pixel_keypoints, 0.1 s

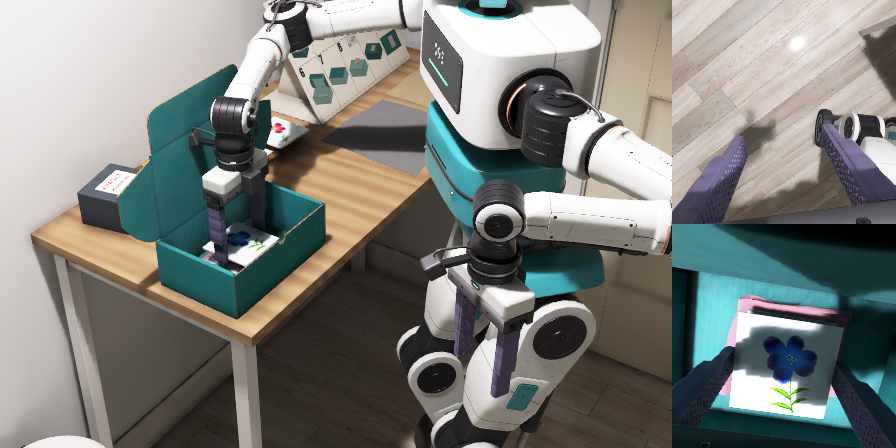R -175 30 1804, 0 82 57, 55 -48 69, 99. L 199 196 1354, 0 82 57, -46 -51 73, 78. Base. Camera 1106, 0 -82 -57

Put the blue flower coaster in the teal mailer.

R400442501386546503422503499 L651610500 B500500500
